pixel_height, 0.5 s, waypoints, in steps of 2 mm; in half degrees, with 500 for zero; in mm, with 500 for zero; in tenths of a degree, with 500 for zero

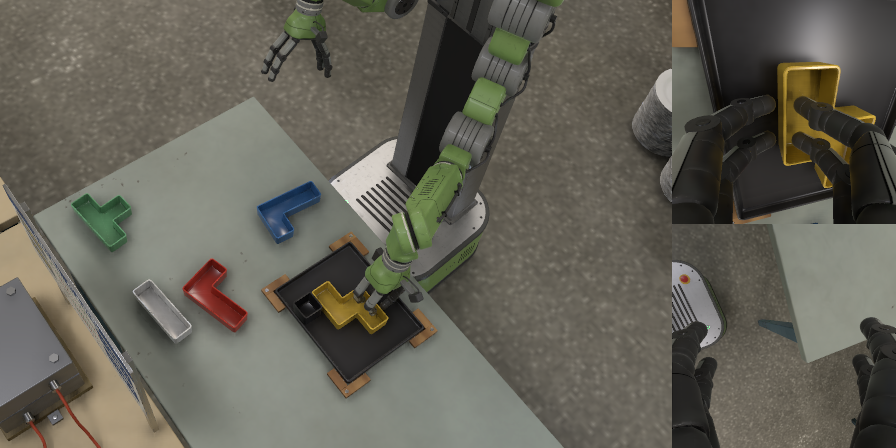R 17 1520 1298, -13 91 -40, -88 -30 -38, 126, tips 18 -74 147, 18 74 147, -18 74 147, -18 -74 147. L 196 1620 756, -19 97 -15, -78 -24 -58, 15, tips 18 15 146, 18 -15 146, -18 -15 146, -18 16 147. Base. Camera 2512, 6 86 50, 100 -7 0

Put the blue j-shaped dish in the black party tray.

R296070496 L372290465500500500501t500500500i500500500m500500500r500500499 B500500500
